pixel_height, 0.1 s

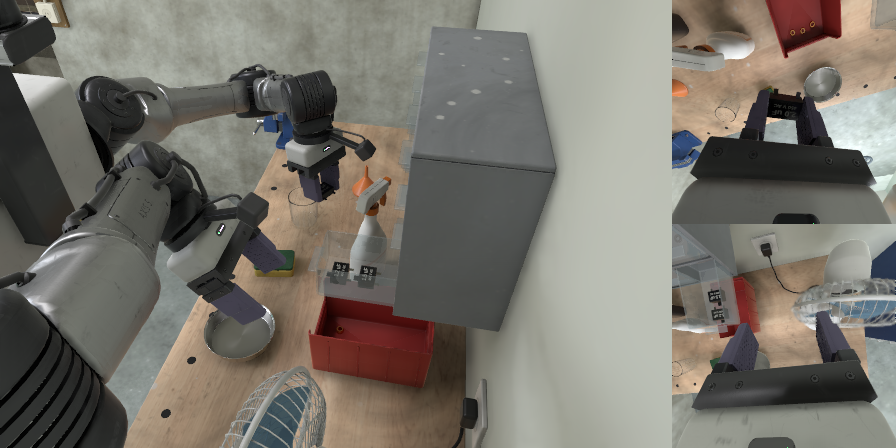R -94 453 398, 63 76 -14, -20 -1 -98, 72. L -28 553 720, 11 99 -9, -66 0 -75, 36. Camera 908, 0 67 75, 100 0 0

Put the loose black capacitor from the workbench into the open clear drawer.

R258284455 L324182384500482500489
